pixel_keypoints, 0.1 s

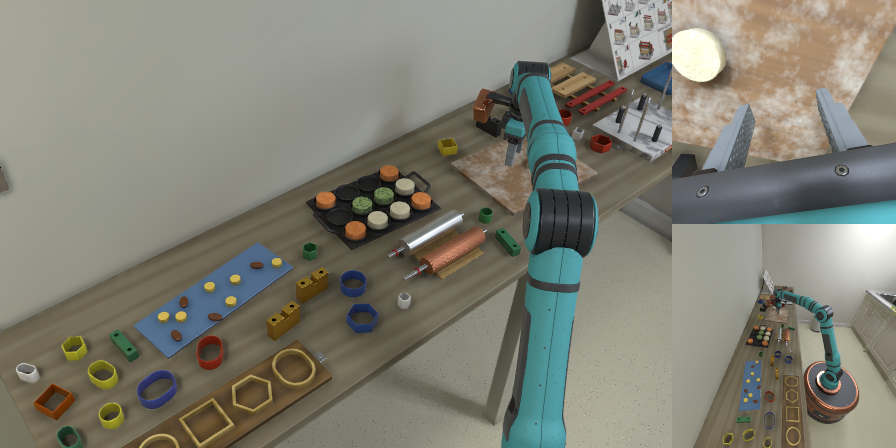R 464 -181 1836, -1 74 67, -48 58 -65, 57. Camera 1181, 0 -74 -67

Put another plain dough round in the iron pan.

R706331518701378517692400517
